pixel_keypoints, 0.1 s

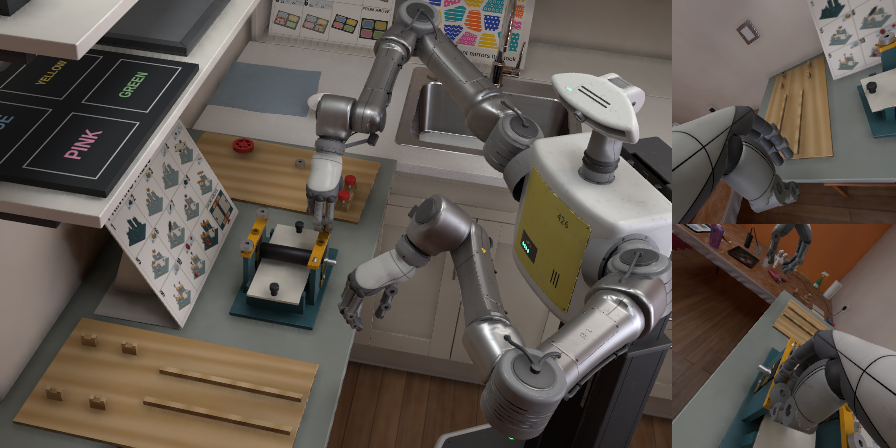R -20 -6 1826, -5 80 60, -22 58 -79, 21, tips 15 31 134, 25 70 135, 6 68 134, -11 46 60. L 57 163 1543, -6 79 60, 95 -13 27, 30, tips 15 -28 134, 25 -74 135, 7 -73 135, -11 -74 131. Base. Camera 1235, 6 -80 -60

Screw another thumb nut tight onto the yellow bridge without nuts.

R494426499493486501489505498t500501499i500501500m500500500r500500500 L536556500542629499519634500t500500500i499499500m500501500r500500500 B500500500
